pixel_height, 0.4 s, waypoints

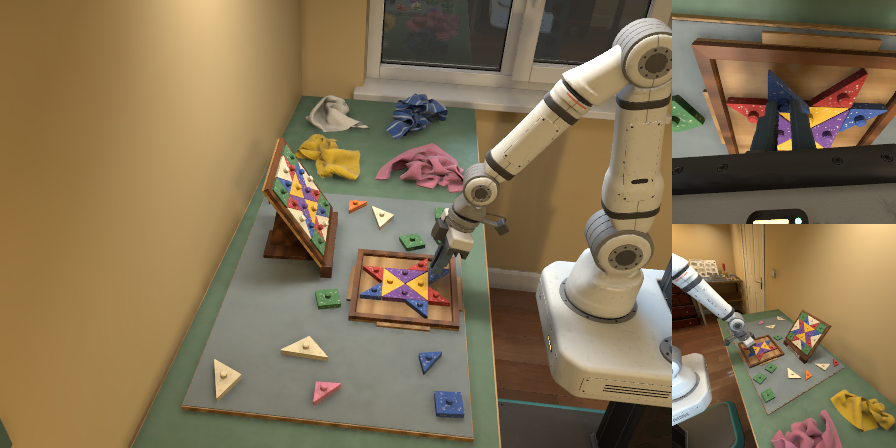R 238 865 1054, -29 96 0, 4 1 -100, 11. Base. Camera 925, 1 58 81, 100 -2 0

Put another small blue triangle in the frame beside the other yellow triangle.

R435270046500501500496 B500500500
